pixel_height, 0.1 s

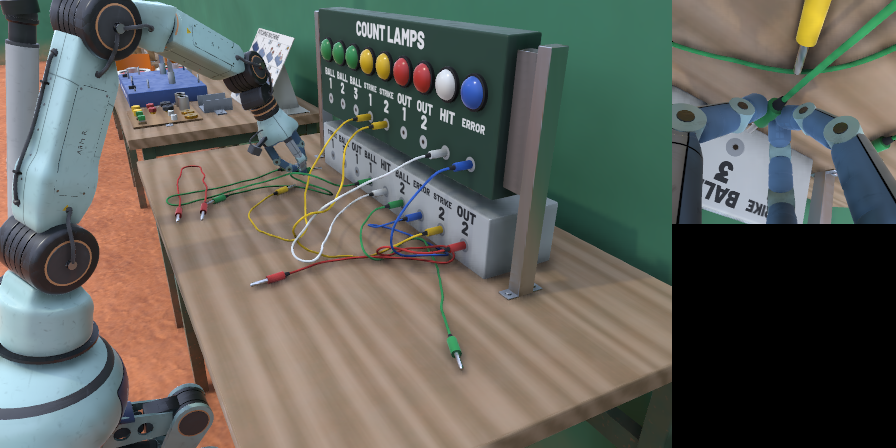R -101 428 1197, 39 91 15, -48 6 88, 5, tips 0 -22 145, 1 1 144, -8 0 146. Base. Camera 473, -1 43 90, 100 3 0

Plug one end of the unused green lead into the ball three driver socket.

R305164047500501500525t500526487i470483471m535484468 B500500500
